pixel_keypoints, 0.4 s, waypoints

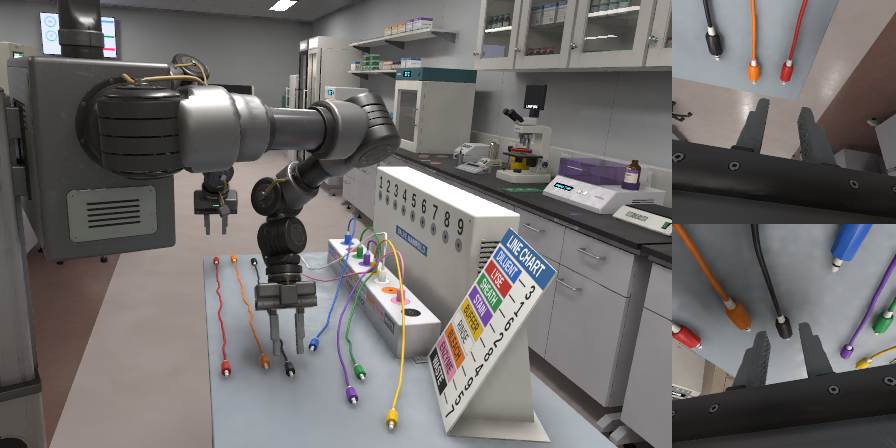R -88 230 994, 7 98 -19, 97 -2 25, 32. L -331 15 1483, -14 75 65, -97 2 -23, 32. Base. Camera 519, 5 -97 -25

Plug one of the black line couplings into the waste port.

R449607494438706494467703494 L380456500 B500500500
